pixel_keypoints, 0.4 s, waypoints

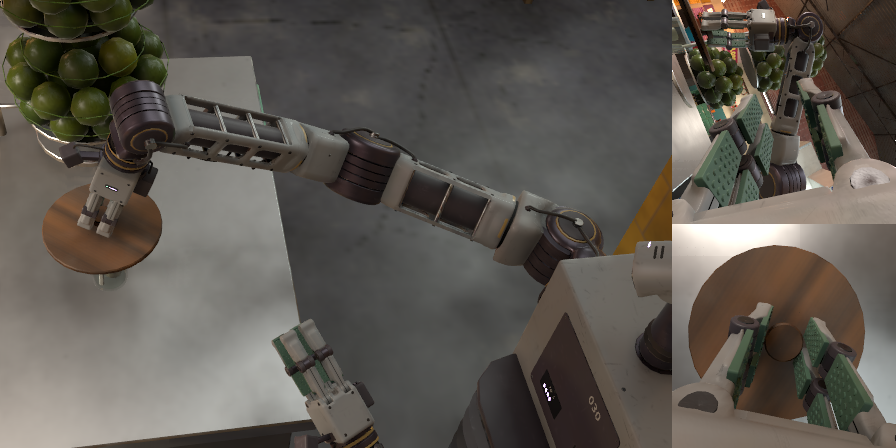R -353 -18 1293, -43 53 73, 16 -75 64, 32. L -54 163 1195, -50 -86 6, 31 -24 -92, 36. Camera 1190, 11 -63 -77

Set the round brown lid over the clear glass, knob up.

R287418505265493513269479497 L504785500466669500455676500
